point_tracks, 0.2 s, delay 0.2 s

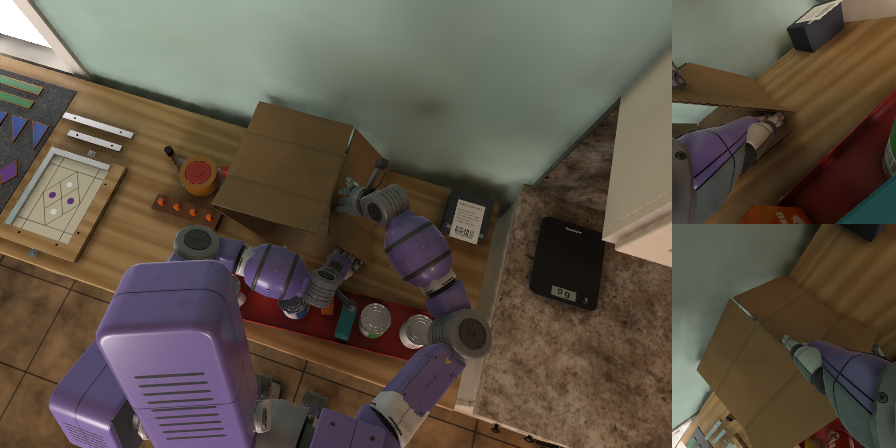R -36 -88 1066, -91 -25 33, 31 13 94, 29, tips 56 104 75, 26 140 101, 4 155 100, -18 145 97. L 10 154 1240, -5 44 90, -40 81 -42, 29, tips 52 -105 75, 26 -143 97, 9 -155 100, -18 -145 98. Base. Camera 1219, 1 -34 -94
0: (366.6, 197.9, 1.026)
1: (316.3, 184.1, 1.043)
2: (323.3, 188.3, 1.089)
3: (0.056, 0.104, 0.075)
4: (0.026, 0.140, 0.101)
5: (0.004, 0.155, 0.100)
6: (-0.018, 0.145, 0.097)
10: (341.3, 263.0, 1.132)
11: (334.9, 286.2, 1.229)
12: (341.9, 270.8, 1.250)
13: (0.052, -0.105, 0.075)
14: (0.026, -0.143, 0.097)
15: (0.009, -0.155, 0.100)
16: (-0.018, -0.145, 0.098)
base: (0.000, 0.000, 0.000)

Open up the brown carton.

0: (348.5, 197.6, 1.061)
1: (300.1, 183.9, 1.077)
2: (307.4, 188.1, 1.123)
4: (0.026, 0.144, 0.097)
5: (0.004, 0.154, 0.100)
10: (343.4, 263.9, 1.148)
11: (335.4, 287.9, 1.241)
12: (340.7, 277.9, 1.258)
13: (0.058, -0.103, 0.074)
14: (0.026, -0.144, 0.097)
15: (0.017, -0.126, 0.123)
16: (-0.018, -0.145, 0.097)
base: (0.000, 0.000, -0.001)
